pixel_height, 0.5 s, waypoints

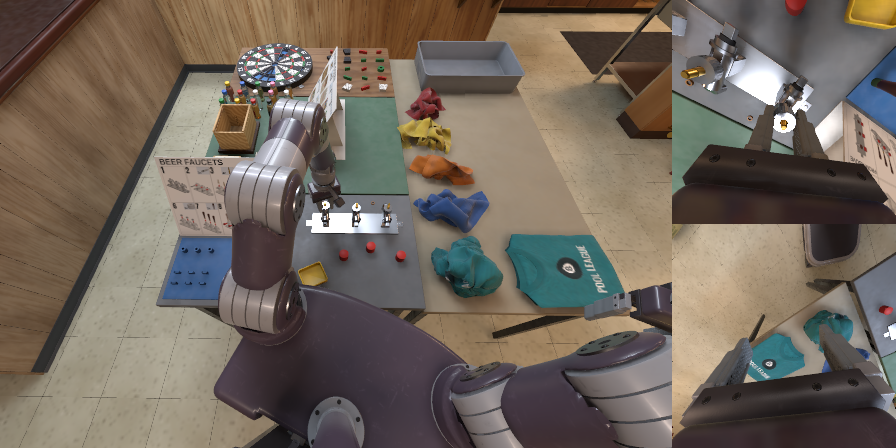R 552 557 96, 0 100 0, -91 0 42, 94. L -38 791 526, 0 100 1, -93 0 -37, 29. Base. Head 25 60. Camera 917, 0 87 50, 100 0 0

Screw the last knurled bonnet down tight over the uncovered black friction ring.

R620323360500500500500 L324207115500501500495 B500500500
